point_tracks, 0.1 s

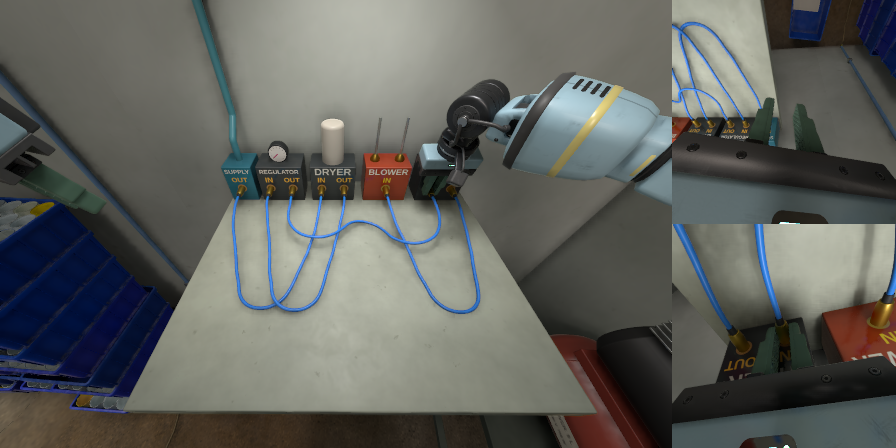R 232 -85 549, 0 49 87, -100 0 0, 14. L -327 -31 286, 9 47 88, -95 -21 21, 25. Base. Head 0 45. Camera 378, 0 -70 -71
0: (451.9, 150.2, 0.445)
1: (436.8, 188.2, 0.549)
2: (422.8, 188.2, 0.549)
10: (-83.2, 115.0, 0.181)
11: (66.7, 195.6, 0.291)
12: (91.9, 202.3, 0.282)
base: (0.000, 0.000, 0.000)
head: (0.000, 0.793)

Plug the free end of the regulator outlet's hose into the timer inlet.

0: (451.6, 151.9, 0.447)
1: (433.6, 189.2, 0.551)
2: (425.3, 189.2, 0.551)
10: (-80.2, 114.9, 0.182)
11: (67.8, 195.3, 0.293)
12: (92.9, 201.9, 0.283)
